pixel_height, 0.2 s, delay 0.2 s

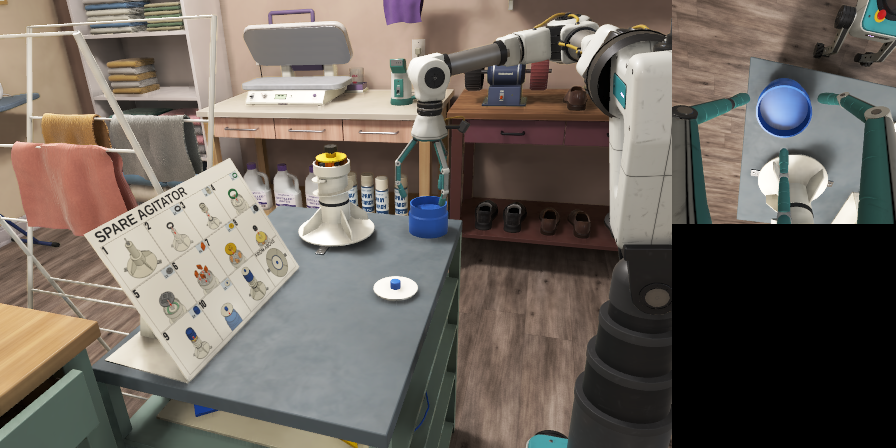R 202 483 1242, -1 100 0, -63 0 -78, 110, tips 0 -62 199, 53 31 200, -53 30 199. Base. Camera 586, -3 41 91, 100 7 0

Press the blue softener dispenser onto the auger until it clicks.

R428204072500500500501t500500500i500500500m500500500 B500500500
